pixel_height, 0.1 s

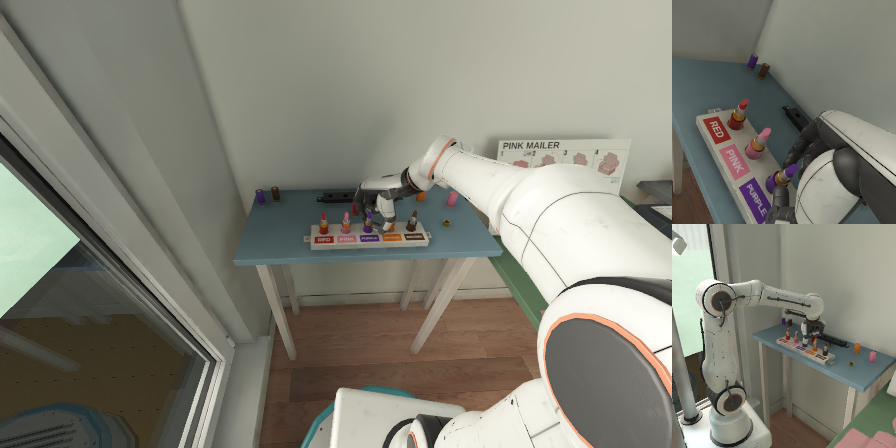R 98 475 519, -10 99 -3, -53 -2 85, 12, tips 24 42 154, 25 90 156, 9 62 98, -14 58 87, -31 57 79. Base. Camera 515, 0 67 74, 100 0 0

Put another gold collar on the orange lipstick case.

R368223041500500500501t500500500i499502500m500500503r500500503l500499503 B500500500
